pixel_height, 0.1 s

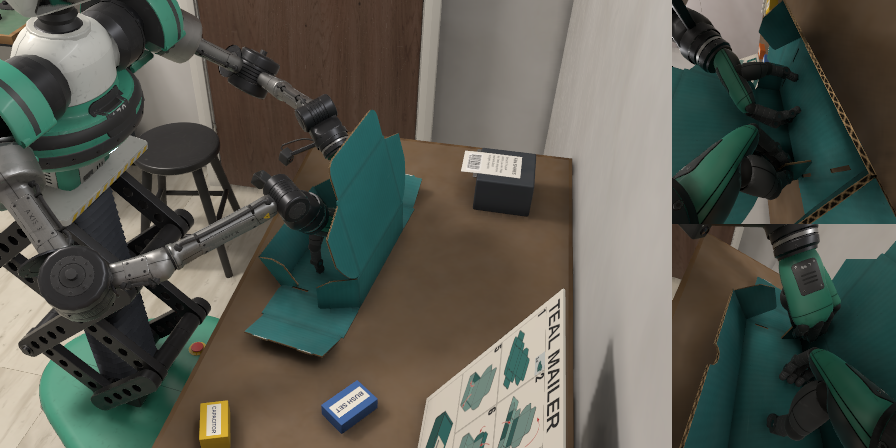R -19 844 951, 1 100 0, 77 0 64, 50, tips 13 11 124, 20 75 125, 4 78 125, -12 80 122, -28 82 109. L 60 819 1047, 64 77 -2, 2 1 100, 0, tips 14 -38 124, 21 -49 125, 5 -51 124, -12 -52 120, -27 -49 109. Base. Camera 861, -1 63 78, 100 2 0

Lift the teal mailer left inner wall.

R334250032500500502499t501503500i501504501m500500500r500499500l500500500 L378218029501499503501t506467483i498519491m500507497r500503499l500499500 B500500500
